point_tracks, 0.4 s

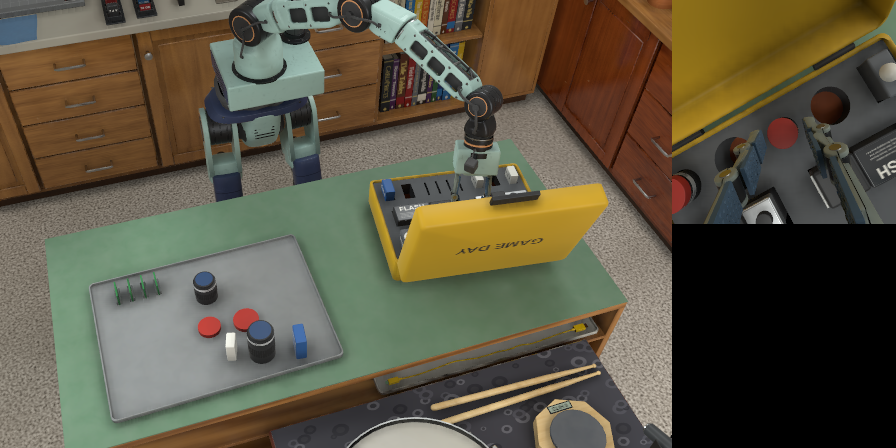R 308 -15 1759, -4 88 48, -100 -6 3, 47. Base. Camera 2294, 2 -67 -74
0: (473.4, 169.6, 1.701)
1: (481.3, 217.3, 1.758)
2: (452.6, 215.7, 1.759)
base: (0.000, 0.000, 0.000)

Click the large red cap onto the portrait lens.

0: (445.1, 161.7, 1.666)
1: (458.4, 211.5, 1.721)
2: (419.5, 208.5, 1.725)
